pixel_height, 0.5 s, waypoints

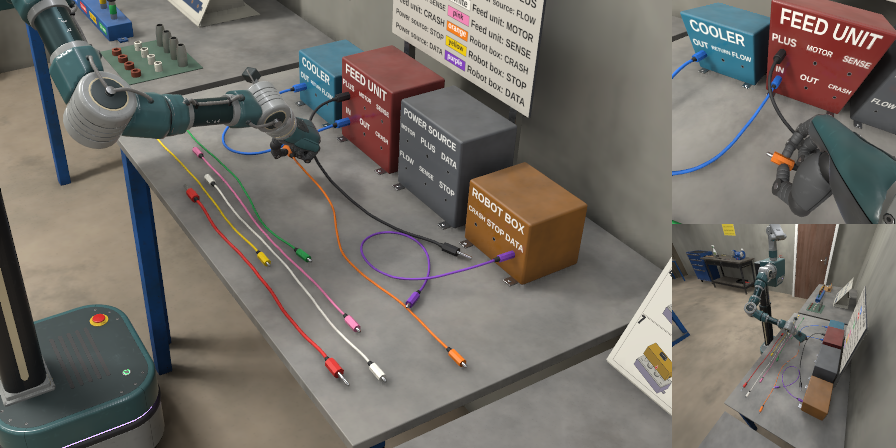R -99 938 1611, -27 90 33, 86 8 50, 1, tips 17 35 105, 18 57 107, 7 45 63, -10 42 56, -22 42 51. Base. Camera 989, 0 57 82, 100 0 0

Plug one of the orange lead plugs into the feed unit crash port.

R305153057497555506499t502510495i502489493m500500500r500500500l501499501 B500500501
